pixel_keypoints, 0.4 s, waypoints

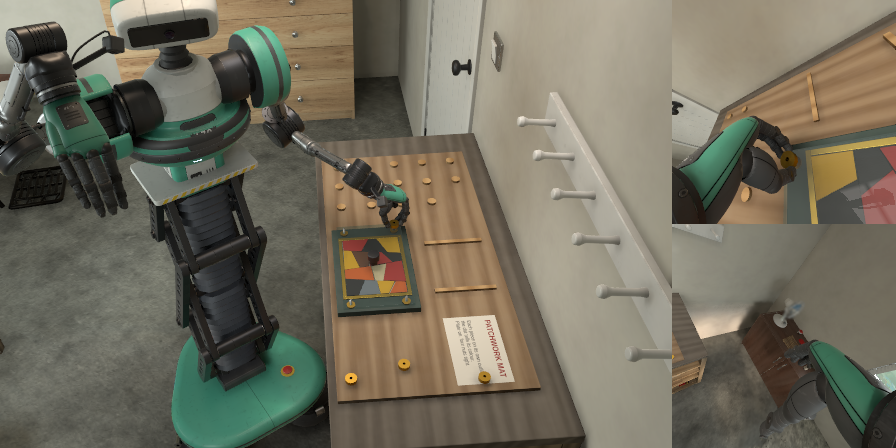R -351 -62 1041, 3 75 66, 54 54 -64, 96, tips 15 -12 123, 21 106 124, 4 106 125, -13 107 122, -28 104 102. L 161 -6 1897, 3 74 67, -90 31 -30, 19, tips 15 -29 124, 24 -63 126, 6 -62 125, -10 -43 56, -22 -42 51. Base. Camera 1319, -4 -75 -66

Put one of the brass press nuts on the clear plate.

R249338500 L557445500552494505560497496t502484495i499510497m500504498r500500500l501500500 B500500500
